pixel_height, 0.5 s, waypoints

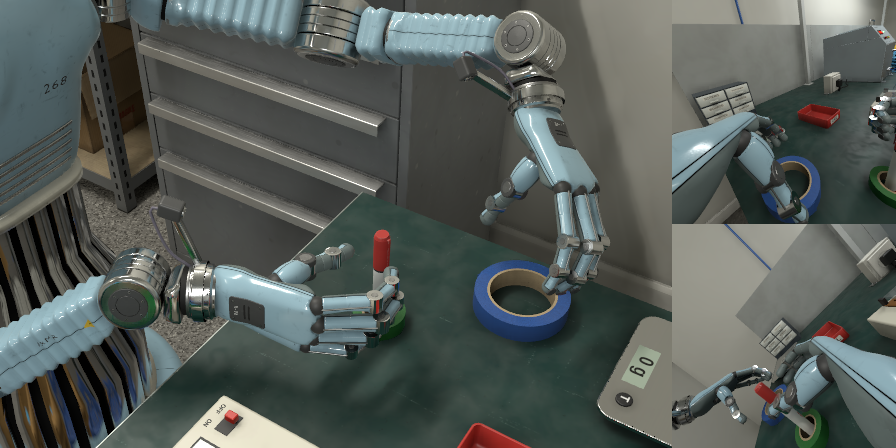R 23 641 697, 69 6 72, 72 1 -69, 48, tips 16 56 129, 25 120 128, 7 120 128, -11 118 123, -27 121 106. L 206 663 758, -42 89 -20, -44 -1 90, 108, tips 16 -24 126, 25 -156 127, 6 -155 127, -11 -156 123, -28 -155 104. Camera 747, -1 64 77, 100 1 0

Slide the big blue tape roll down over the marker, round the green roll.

R347208211500500500497t500502498i500500500m500500500r500502499l499503501 L526258070496499509499t500502499i500500499m500500500r500501499l500499500
